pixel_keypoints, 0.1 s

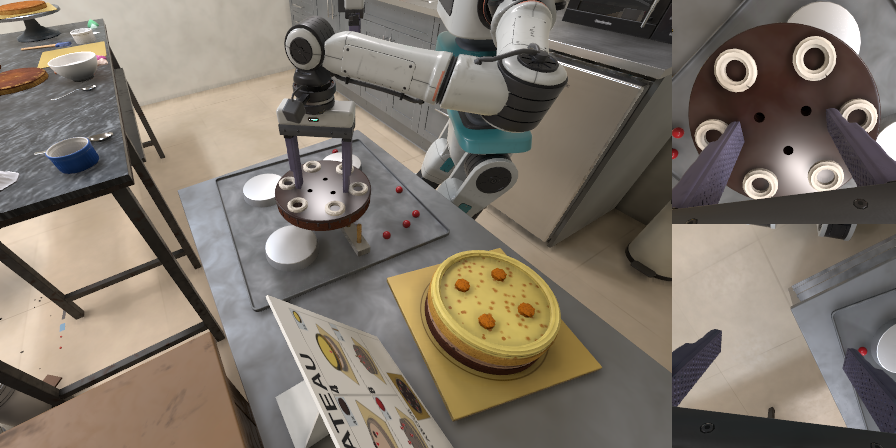R 57 -484 933, 5 70 71, -8 71 -70, 128. L -28 -84 651, 4 70 71, -99 -9 14, 87. Base. Camera 545, -5 -70 -71

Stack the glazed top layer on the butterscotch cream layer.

R518183500519242500517268500 L503369451477448460533453455 B500500500
